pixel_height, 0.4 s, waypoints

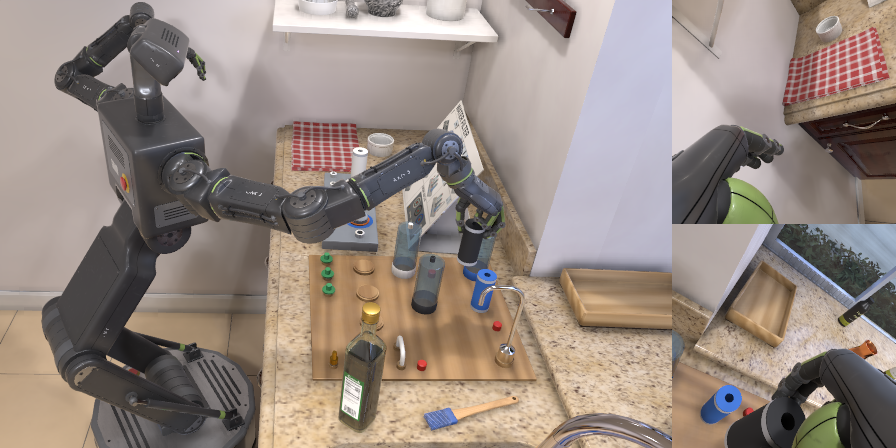R 355 771 1122, 0 100 0, 99 0 -13, 36, tips 16 18 124, 23 69 125, 6 69 125, -10 42 56, -22 41 51. L -411 770 1843, 0 100 0, -84 0 -54, 96, tips 15 12 123, 21 -106 124, 4 -106 125, -13 -107 122, -28 -104 102. Base. Camera 1022, 4 57 82, 100 -7 0

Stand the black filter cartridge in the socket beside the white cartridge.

R448189286500499500485t501523495i499490498m500488496r499501500l500500500 L184078251500500501500 B499500500
